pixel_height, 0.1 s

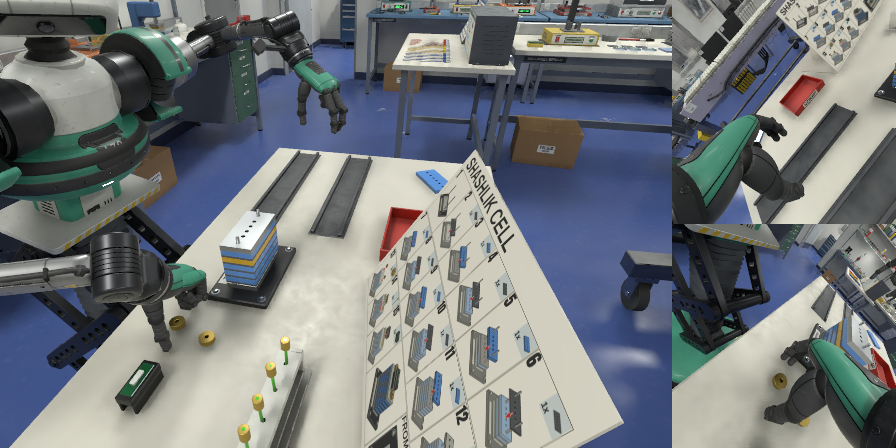R -257 480 457, 0 100 0, 5 0 100, 76, tips 14 2 125, 24 93 125, 6 92 126, -10 40 64, -21 39 57. L -40 313 913, 0 100 -1, -84 1 54, 77, tips 15 -1 124, 24 -93 126, 6 -93 125, -10 -40 66, -21 -39 60. Base. Camera 496, 0 54 84, 100 0 0

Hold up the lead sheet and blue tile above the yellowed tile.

R176319017500500500501t500499500i500500500m500501500r500501502l500499502 L318122183500500500501t500500500m500500500r500500500l500500500 B500500500
